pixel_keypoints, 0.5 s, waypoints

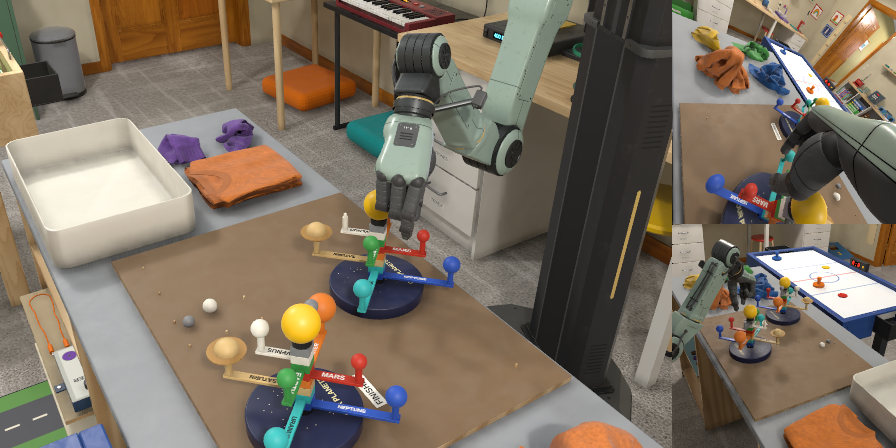R 120 -6 1124, 1 85 53, -31 51 -80, 21, tips 19 29 149, 20 85 149, 8 52 89, -13 48 79. Base. Camera 1543, 0 -85 -53

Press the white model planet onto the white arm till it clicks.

R520426445530522445507538451t500500500i500500500m500501499r500500499 B500500500
